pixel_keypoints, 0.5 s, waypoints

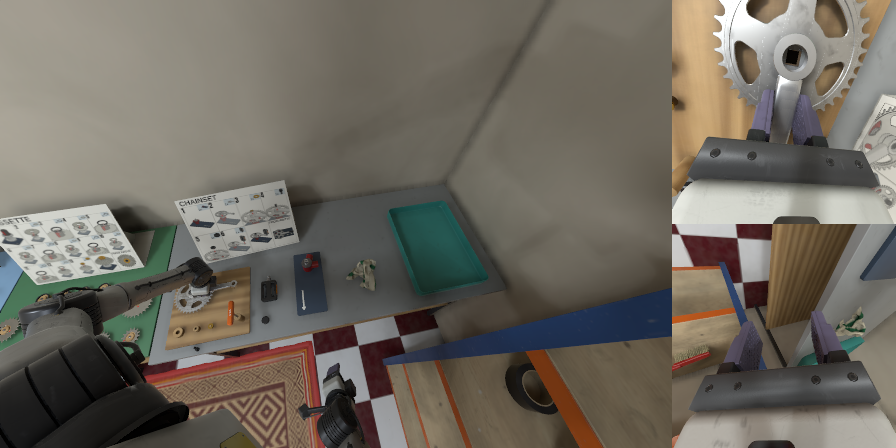R 12 483 710, 5 8 100, -50 -86 9, 60. L -521 261 908, -28 58 76, -20 -82 54, 25. Base. Head 35 57. Camera 949, 0 -54 -84

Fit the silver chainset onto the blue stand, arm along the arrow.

R501770501 L356569441362585440362592454 B500500500 E501500
